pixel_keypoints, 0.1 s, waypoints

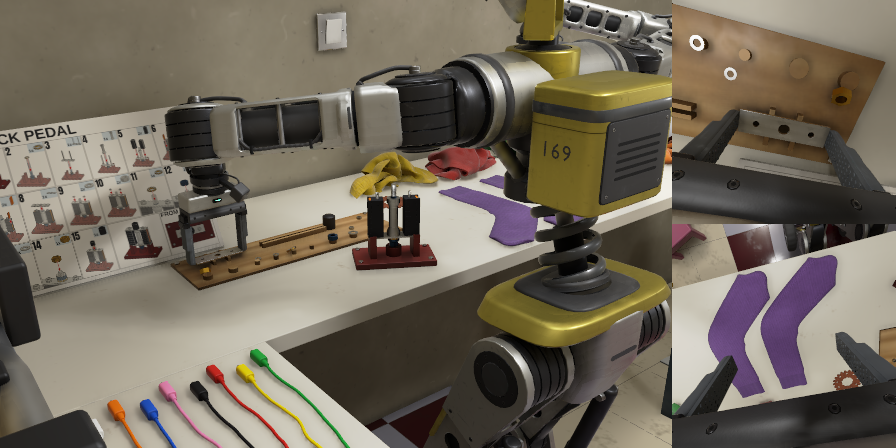R 391 -225 1389, 3 93 36, -82 22 -52, 110. L -225 50 1296, 3 93 35, -82 23 -52, 95. Base. Camera 1347, -3 -93 -36

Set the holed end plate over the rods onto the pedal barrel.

R695243500 L375446499354547501407526498 B500500500
